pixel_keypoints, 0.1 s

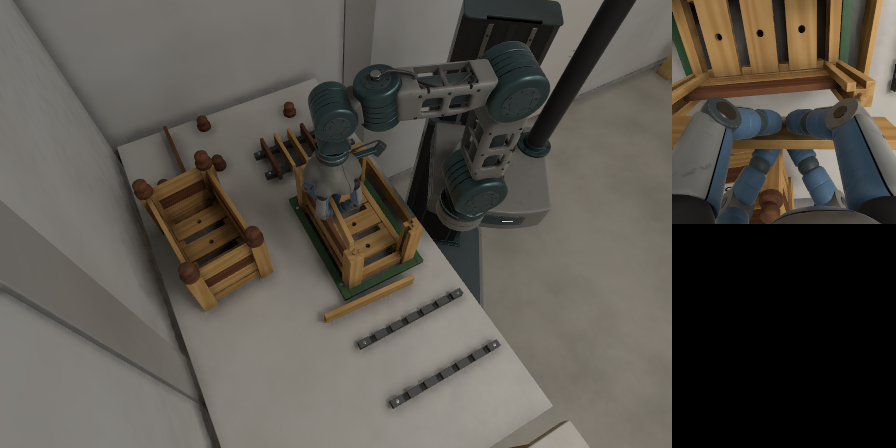R -8 -40 902, -1 52 85, -38 79 -49, 12, tips 0 -16 155, 15 0 156, 0 15 156, -15 0 156. Base. Camera 979, 1 -51 -86

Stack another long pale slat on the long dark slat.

R493416531495461526492473532t500521487i467500477m500468477r532500477 B500500500
